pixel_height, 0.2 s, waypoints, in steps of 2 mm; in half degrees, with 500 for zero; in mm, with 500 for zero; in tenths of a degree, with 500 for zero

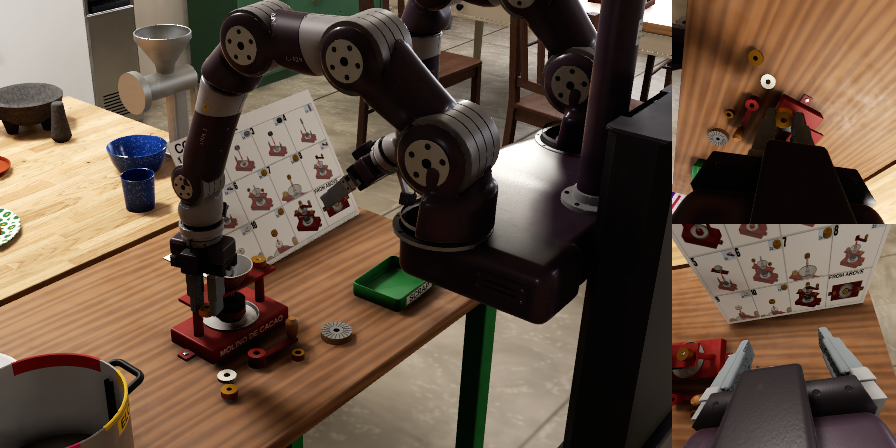R 20 746 1605, -57 70 42, 60 1 80, 94. L -208 798 1276, 0 100 0, -92 0 38, 25. Base. Camera 1786, 0 45 89, 100 0 0

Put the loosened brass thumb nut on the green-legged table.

R344189520499500500500 L201336476499597499490 B501501500
